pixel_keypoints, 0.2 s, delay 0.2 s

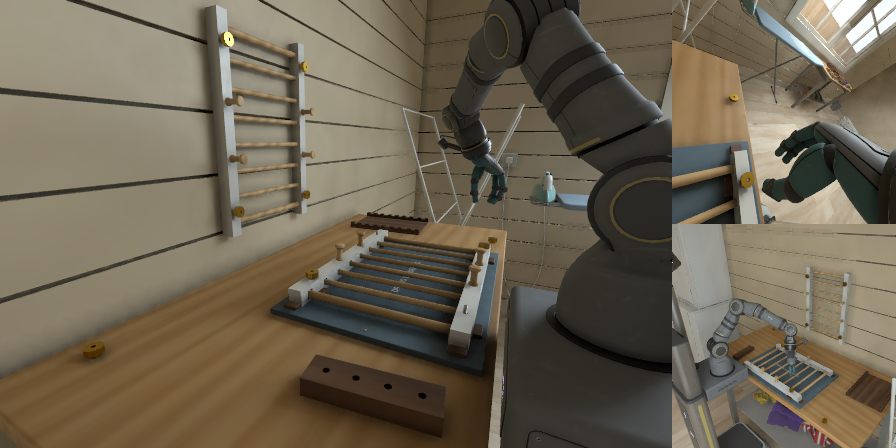R 365 -63 811, -8 97 24, 98 3 19, 31, tips 13 18 105, 20 61 106, 5 61 105. Base. Camera 309, 0 -97 -24

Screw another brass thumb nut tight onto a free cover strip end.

R655387500637460500655461500t499499500i501500500m500500500 B508500500
